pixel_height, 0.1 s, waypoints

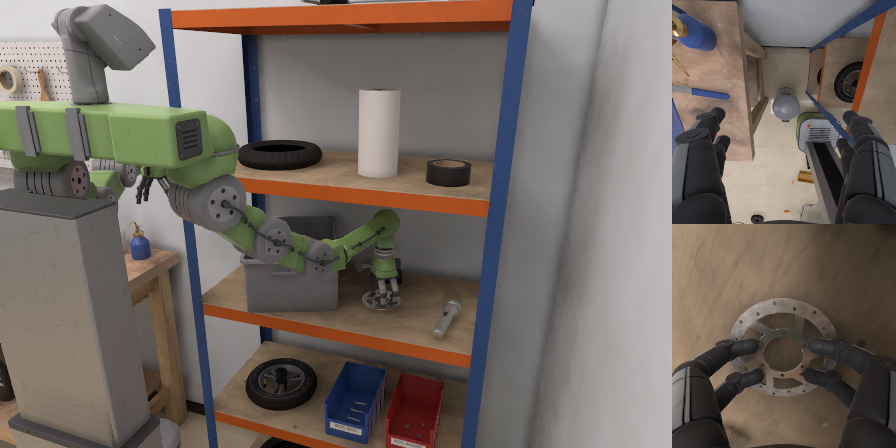R 144 712 1286, 0 100 0, -25 0 97, 48, tips 19 -33 132, 18 31 130, -18 29 130, -18 -31 131. L -630 488 1596, 0 100 0, 94 0 -33, 126, tips 18 74 147, 18 -74 147, -18 -74 147, -18 74 147. Camera 737, 0 34 94, 100 0 0

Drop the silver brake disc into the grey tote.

R381299025501499500485t500505499i500491497m500491496r500510497 L159200249500500500500
